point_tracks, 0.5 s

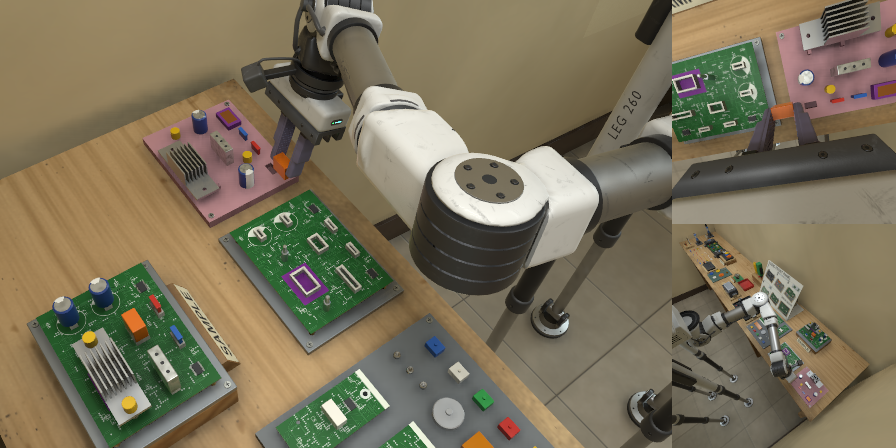R -66 -87 928, -31 70 64, -60 -67 44, 27. Base. Camera 758, 7 -59 -80
0: (312.0, 85.4, 0.851)
1: (296.1, 169.6, 0.917)
2: (276.5, 148.1, 0.938)
base: (0.000, 0.000, 0.000)

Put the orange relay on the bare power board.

0: (350.1, 143.0, 0.797)
1: (328.4, 225.2, 0.866)
2: (312.2, 207.1, 0.882)
